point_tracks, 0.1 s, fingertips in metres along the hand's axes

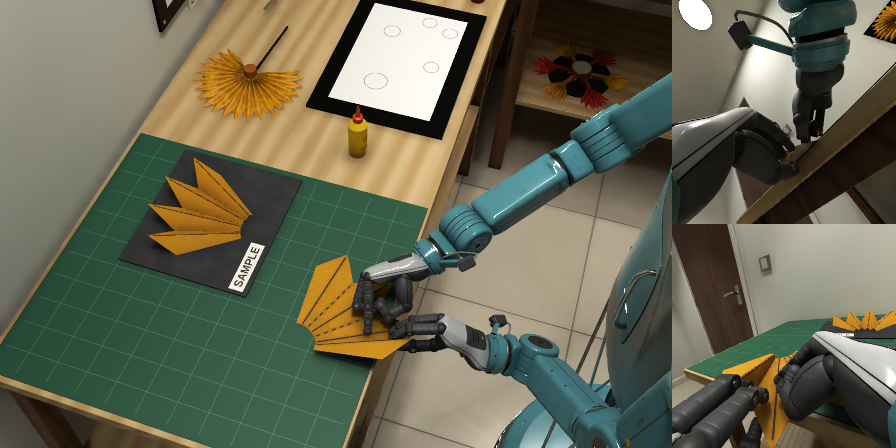R 56 167 1358, -29 96 -1, -96 -29 -4, 0, tips 21 44 80, 17 51 125, 6 43 74. L 102 187 1349, -94 19 29, 35 57 74, 15, tips 15 -32 124, 24 -62 125, 6 -62 125. Base. Camera 1196, -1 -60 -80
0: (391.5, 255.5, 1.359)
1: (375.7, 328.2, 1.359)
2: (363.9, 324.6, 1.358)
3 thumb: (0.021, 0.044, 0.080)
4 index: (0.017, 0.051, 0.125)
5 middle: (0.006, 0.043, 0.074)
10: (472.1, 327.8, 1.314)
11: (401.8, 344.6, 1.362)
12: (395.4, 334.4, 1.336)
13 thumb: (0.015, -0.032, 0.124)
14 index: (0.024, -0.062, 0.125)
15 middle: (0.006, -0.062, 0.125)
base: (0.000, 0.000, 0.000)

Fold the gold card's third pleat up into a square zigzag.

0: (391.4, 256.5, 1.362)
1: (376.0, 329.0, 1.363)
2: (364.2, 325.5, 1.362)
4 index: (0.015, 0.055, 0.126)
10: (467.7, 328.4, 1.314)
11: (397.5, 345.2, 1.362)
12: (391.0, 334.9, 1.335)
13 thumb: (0.015, -0.031, 0.124)
